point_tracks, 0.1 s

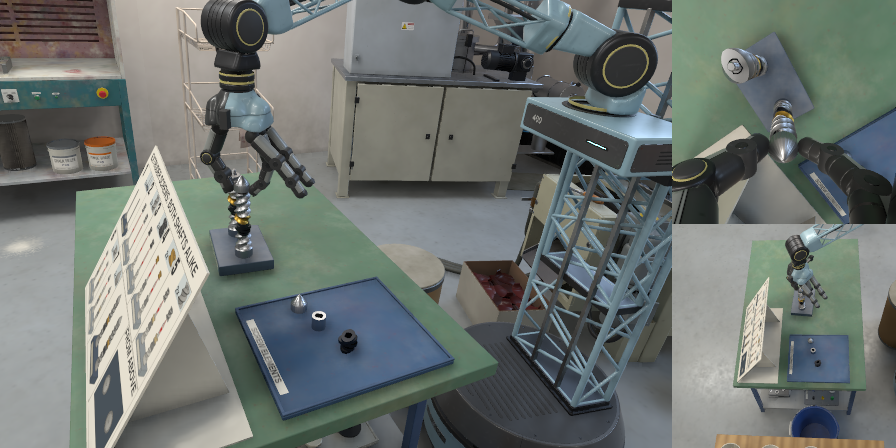R -179 -77 886, -5 89 45, 98 14 -17, 28, tips 0 -27 176, 30 122 159, 0 24 178, -30 124 157. Camera 532, 6 -89 -46
0: (237.9, 119.6, 0.832)
1: (228.9, 180.6, 0.890)
2: (252.5, 183.8, 0.882)
3: (0.000, -0.027, 0.176)
4: (0.030, 0.122, 0.159)
5: (0.000, 0.024, 0.178)
6: (-0.030, 0.124, 0.157)

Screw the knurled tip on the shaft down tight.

0: (237.8, 119.8, 0.832)
1: (232.7, 181.9, 0.887)
2: (248.6, 182.9, 0.886)
3: (0.000, -0.016, 0.172)
4: (0.030, 0.119, 0.161)
5: (0.000, 0.007, 0.172)
6: (-0.030, 0.119, 0.162)
